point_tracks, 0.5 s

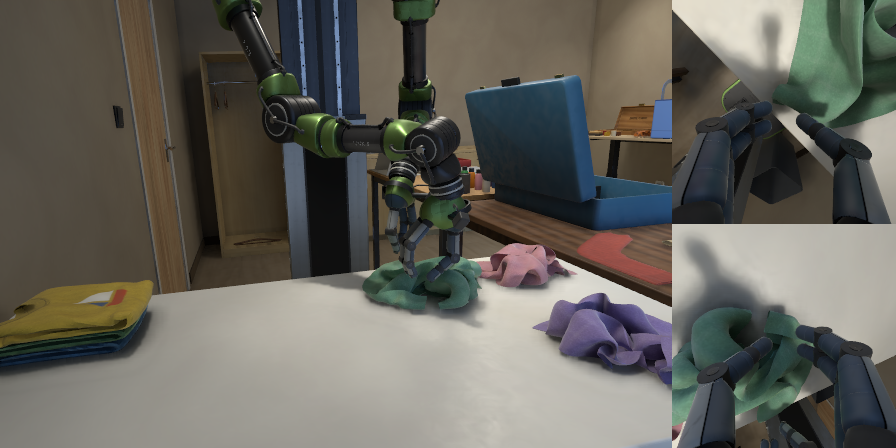R 160 86 791, -33 93 14, -92 -28 -27, 26, tips 0 -22 146, 12 21 147, -12 21 147. L 148 45 977, 5 97 24, -54 22 -81, 26, tips 0 22 146, 12 -21 147, -12 -21 146. Base. Camera 1149, -4 -97 -24
0: (445.0, 208.8, 0.773)
1: (431.9, 272.6, 0.797)
2: (410.5, 266.4, 0.785)
3: (0.000, -0.022, 0.146)
4: (0.012, 0.021, 0.147)
5: (-0.012, 0.021, 0.147)
10: (399.1, 190.7, 0.949)
11: (395.4, 245.2, 0.958)
12: (403.8, 240.0, 0.995)
13: (0.000, 0.022, 0.146)
14: (0.012, -0.021, 0.147)
15: (-0.012, -0.021, 0.146)
base: (0.000, 0.000, 0.000)

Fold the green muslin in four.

0: (445.0, 216.5, 0.776)
1: (432.0, 279.9, 0.800)
2: (410.7, 273.8, 0.787)
10: (399.4, 197.2, 0.952)
11: (395.7, 251.4, 0.962)
12: (404.1, 245.9, 0.999)
14: (0.012, -0.020, 0.147)
